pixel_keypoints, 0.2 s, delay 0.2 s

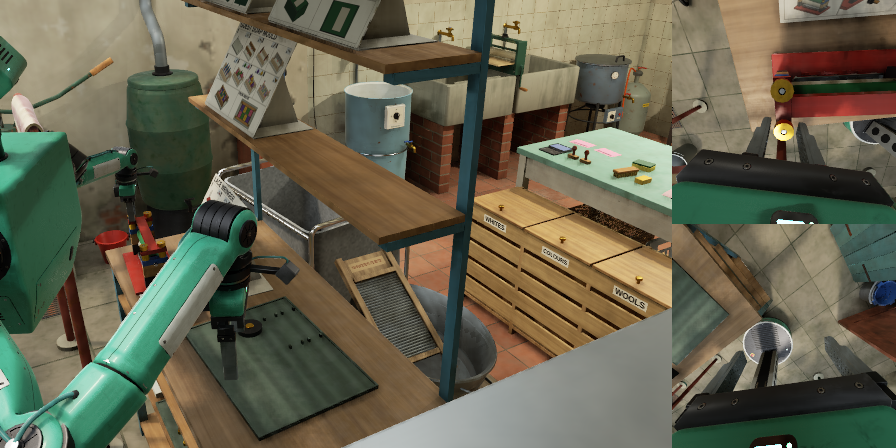R -159 193 997, 0 90 44, 5 44 -90, 110. L -701 -31 2191, 0 90 43, 22 42 -88, 36. Base. Camera 1957, 0 -90 -44

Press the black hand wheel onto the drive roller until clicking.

R393584500402646500394722500 L293426486298480486299470487 B500500500
